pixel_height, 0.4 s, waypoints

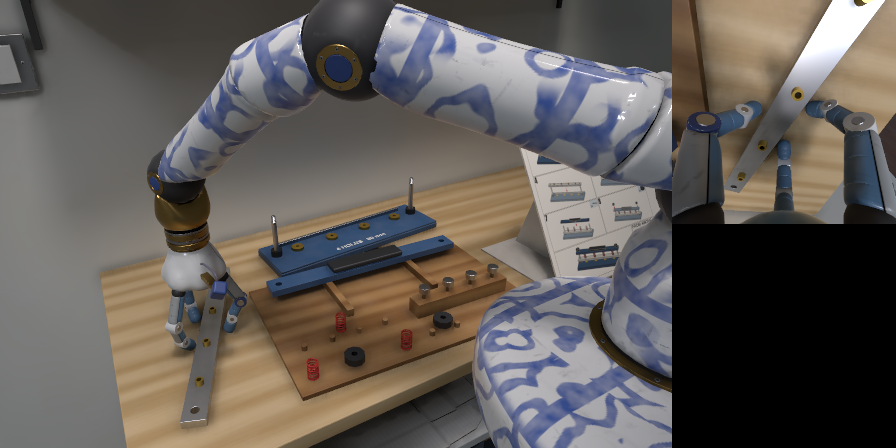R -222 473 607, -1 100 0, -99 -1 -12, 58, tips 0 -37 147, 32 18 147, -32 19 146. Base. Camera 488, -2 44 90, 100 4 0

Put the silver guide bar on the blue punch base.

R203326015500500500488t500508500i494496500m505497500 B500500500
